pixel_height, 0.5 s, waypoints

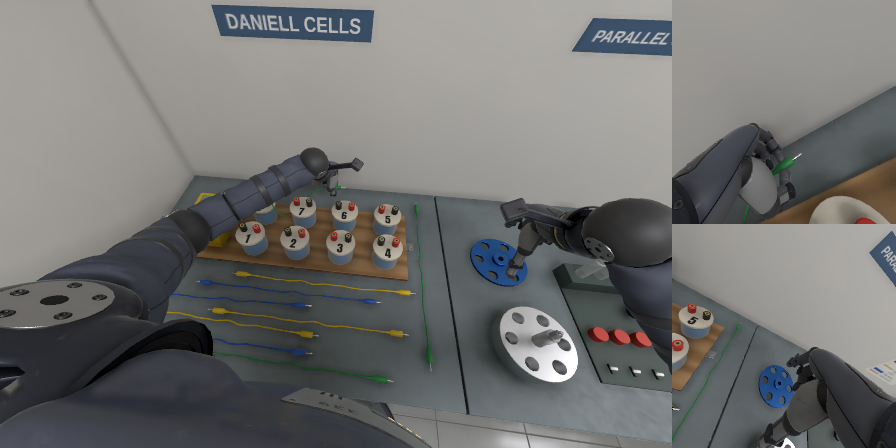R 339 417 258, 0 100 0, 35 0 94, 72, tips 15 -12 123, 15 106 124, 6 44 74, -10 40 67, -21 39 60. L -3 582 571, 14 99 -1, -9 0 -100, 2, tips 18 -34 106, 18 -58 108, 7 -44 65, -10 -42 58, -22 -41 53. Base. Camera 645, 0 80 60, 100 0 0

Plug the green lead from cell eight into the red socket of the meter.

R510245228500500500499t500500500i500500500m500500500r500500500l500500500 L311176138505510544498t501494497i501507497m500500498r500498498l500499499 B500500500
